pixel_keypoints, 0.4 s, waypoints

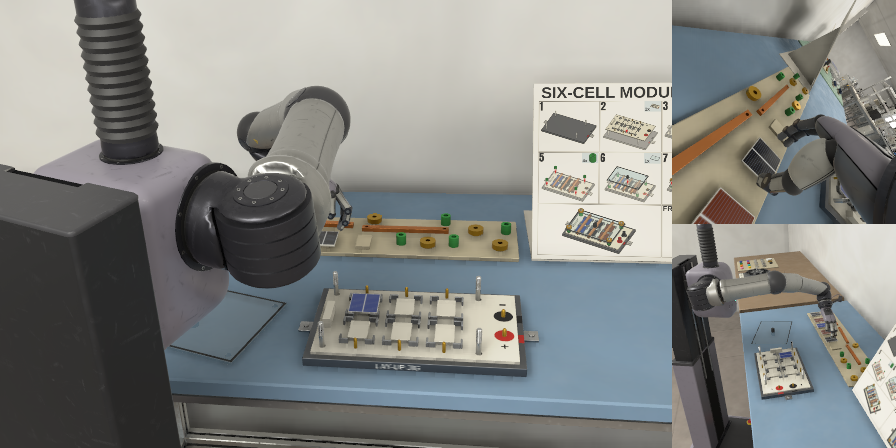R -21 -3 1444, 8 89 44, 98 0 -18, 50, tips 13 7 104, 20 70 105, 5 70 105, -8 34 55. Base. Camera 694, -5 -89 -45

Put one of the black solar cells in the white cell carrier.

R482425508469516508507516508t500500500i500500500m500500500r500500500 B500500500
